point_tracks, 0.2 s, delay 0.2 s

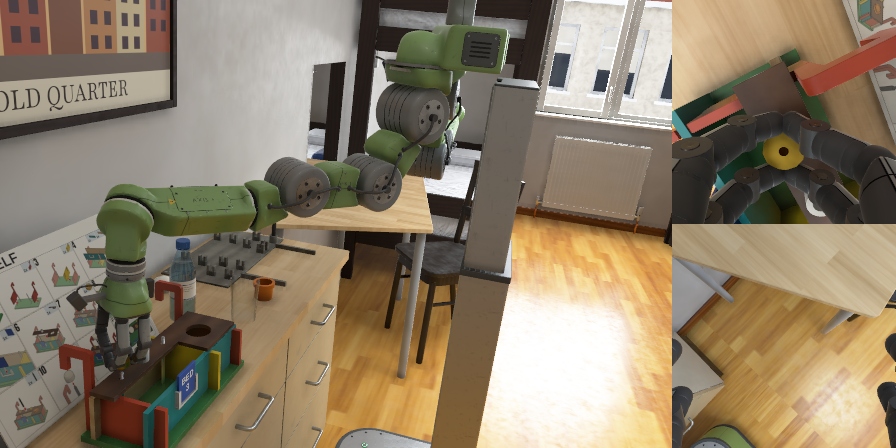R 309 -206 2146, -33 71 62, 87 -3 49, 126, tips 18 -74 147, 18 74 147, -18 74 147, -18 -74 147. L -357 224 969, -14 95 27, -72 -29 64, 0, tips 19 5 146, 18 -7 146, -18 -5 145, -18 7 145. Base. Camera 686, 9 -94 -32
0: (433.0, 141.3, 2.071)
1: (402.8, 166.9, 2.110)
2: (434.4, 167.5, 2.182)
3: (0.018, -0.074, 0.147)
4: (0.018, 0.074, 0.147)
5: (-0.018, 0.074, 0.147)
6: (-0.018, -0.074, 0.147)
10: (123.7, 291.3, 0.937)
11: (117.7, 355.1, 0.976)
12: (123.5, 360.3, 0.963)
13: (0.019, 0.005, 0.146)
14: (0.018, -0.007, 0.146)
15: (-0.018, -0.005, 0.145)
16: (-0.018, 0.007, 0.145)
base: (0.000, 0.000, 0.000)

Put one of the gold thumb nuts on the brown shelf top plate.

10: (122.4, 296.8, 0.940)
11: (117.1, 360.2, 0.979)
12: (122.9, 365.4, 0.966)
13: (0.018, -0.004, 0.142)
14: (0.018, 0.006, 0.140)
15: (-0.018, 0.006, 0.140)
16: (-0.018, -0.004, 0.140)
